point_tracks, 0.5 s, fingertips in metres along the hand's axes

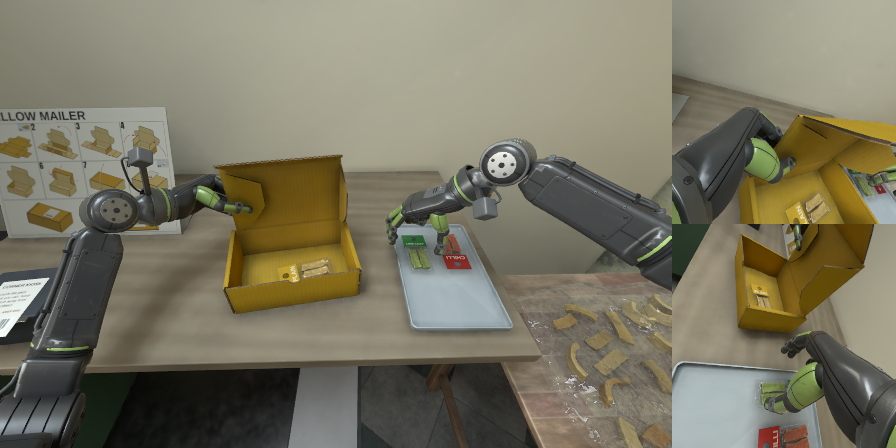R 162 38 579, 2 77 64, -91 -26 34, 75, tips 15 2 125, 23 92 126, 7 92 125, -10 40 66, -21 39 60. L -181 -45 582, 88 27 39, 13 65 -75, 2, tips 15 -27 124, 21 -44 123, 4 -44 124, -12 -45 120, -28 -49 110. Base. Head -3 41. Camera 1354, 0 -75 -66
0: (425.6, 192.3, 0.502)
1: (438.8, 248.6, 0.563)
2: (391.8, 235.5, 0.595)
3 thumb: (0.015, 0.002, 0.125)
4 index: (0.023, 0.092, 0.126)
5 middle: (0.007, 0.092, 0.125)
6 ring: (-0.010, 0.040, 0.066)
7 little: (-0.021, 0.039, 0.060)
10: (182.6, 181.9, 0.536)
11: (245.9, 204.5, 0.574)
12: (247.0, 198.0, 0.591)
13 thumb: (0.015, -0.027, 0.124)
14 index: (0.021, -0.044, 0.123)
15 middle: (0.004, -0.044, 0.124)
16 ring: (-0.012, -0.045, 0.120)
17 little: (-0.028, -0.049, 0.110)
base: (0.000, 0.000, 0.000)
head: (-0.055, 0.715)

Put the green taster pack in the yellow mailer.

0: (434.1, 199.6, 0.542)
1: (445.2, 244.4, 0.618)
2: (401.1, 245.2, 0.620)
4 index: (0.023, 0.092, 0.125)
7 little: (-0.021, 0.039, 0.059)
10: (182.5, 181.9, 0.536)
11: (245.9, 204.1, 0.575)
12: (246.9, 198.3, 0.590)
13 thumb: (0.018, -0.056, 0.113)
14 index: (0.019, -0.029, 0.115)
15 middle: (0.005, -0.036, 0.119)
17 little: (-0.028, -0.050, 0.109)
head: (-0.053, 0.712)
